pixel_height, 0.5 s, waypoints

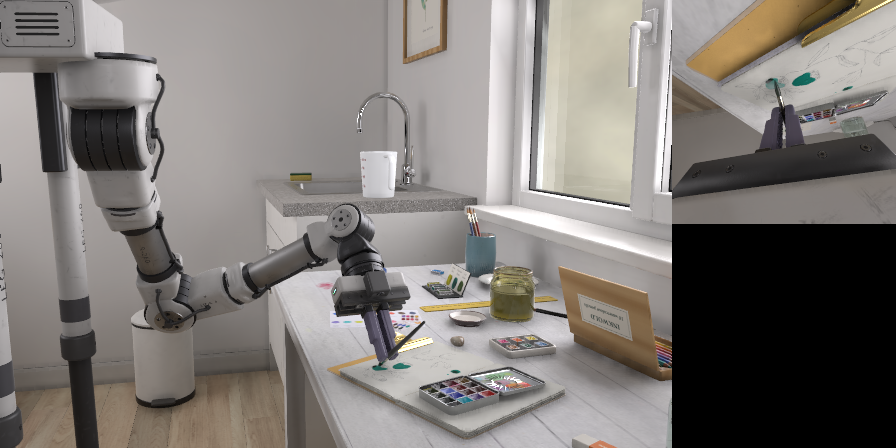R 73 323 881, 22 74 -63, 94 1 34, 6. Base. Camera 367, 0 15 99, 100 1 0

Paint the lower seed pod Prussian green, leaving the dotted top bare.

R381351044500500500494 B500500500
